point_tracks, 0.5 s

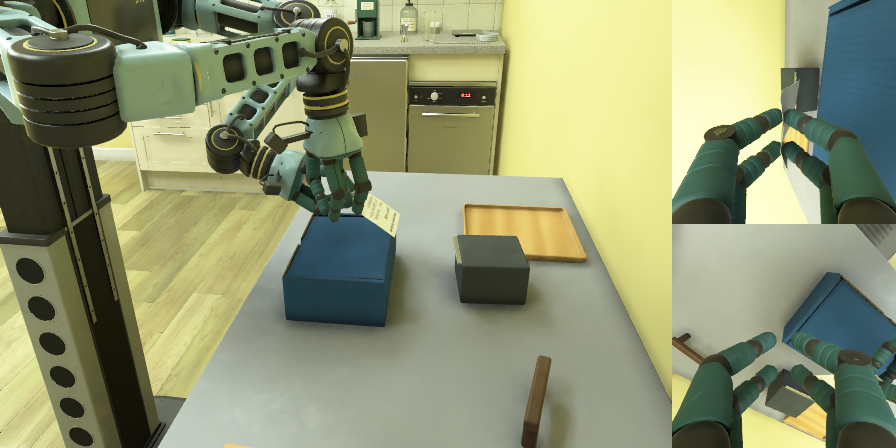R 6 -26 800, 13 90 42, -44 -33 84, 13, tips 19 -14 131, 19 14 131, -19 15 131, -19 -15 131. L 16 -50 965, 93 36 -1, -31 83 47, 0, tips 18 7 131, 19 -8 130, -19 -8 131, -19 6 130. Base. Camera 549, -3 -90 -43
0: (328.1, 122.4, 0.750)
1: (344.7, 207.9, 0.786)
2: (334.5, 201.1, 0.813)
3: (0.019, -0.014, 0.131)
4: (0.019, 0.014, 0.131)
5: (-0.019, 0.015, 0.131)
6: (-0.019, -0.015, 0.131)
10: (279.0, 169.0, 0.967)
11: (342.2, 198.7, 0.970)
12: (345.9, 188.8, 0.961)
13: (0.018, 0.007, 0.131)
14: (0.019, -0.008, 0.130)
15: (-0.019, -0.008, 0.131)
16: (-0.019, 0.006, 0.130)
base: (0.000, 0.000, 0.000)

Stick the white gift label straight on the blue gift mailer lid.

0: (376.6, 105.0, 0.863)
1: (385.0, 180.4, 0.903)
2: (371.1, 175.5, 0.926)
3: (0.019, -0.015, 0.131)
6: (-0.019, -0.015, 0.130)
10: (263.7, 180.2, 0.980)
11: (326.2, 209.3, 0.984)
12: (329.6, 199.6, 0.974)
13: (0.018, 0.006, 0.130)
15: (-0.019, -0.006, 0.130)
16: (-0.019, 0.005, 0.130)
